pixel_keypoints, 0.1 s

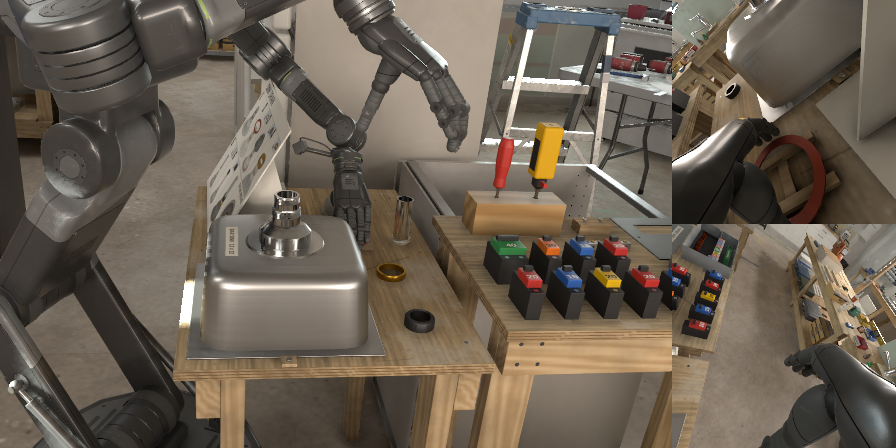R 89 -116 842, -8 91 41, 95 19 -25, 96, tips 15 -12 123, 21 106 124, 4 106 125, -13 107 122, -28 104 102. L 9 28 1438, -7 92 39, -14 -40 91, 96, tips 15 23 117, 21 -116 118, 4 -117 119, -13 -117 116, -28 -112 97. Base. Camera 623, 7 -91 -41

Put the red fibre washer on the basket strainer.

R583212500 L507439500t500495503i500505504m500506504r500506504l500509507 B500500500
